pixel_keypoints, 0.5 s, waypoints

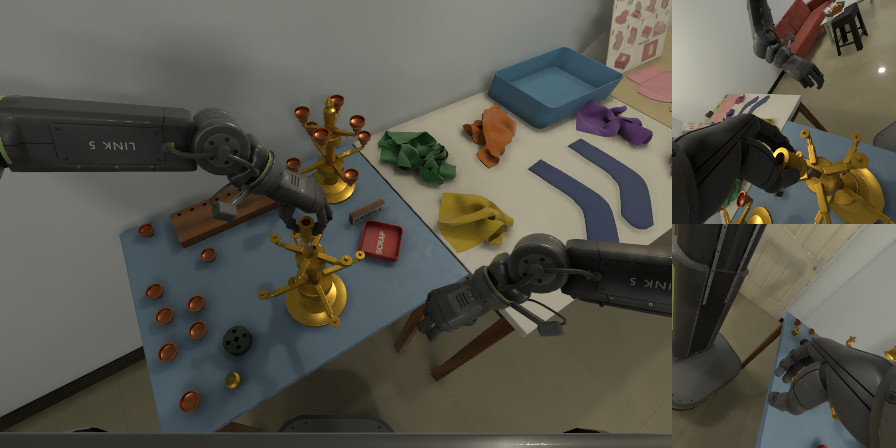R 181 183 544, 0 58 82, -97 21 -15, 20, tips 13 23 105, 20 56 105, 5 56 106, -8 34 55, -18 33 50. L -49 6 530, 0 58 82, -100 2 -2, 18, tips 13 -23 104, 20 -53 105, 5 -54 105, -9 -35 47, -18 -35 43. Base. Head 0 54. Camera 731, 0 -58 -81

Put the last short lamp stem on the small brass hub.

R626618498615650500590662497t499499500i500500500m500500500r500500500l500500500 L465439515465510513478511513t502483495i499506498m500510496r500501501l500500500 B500500500 E501500
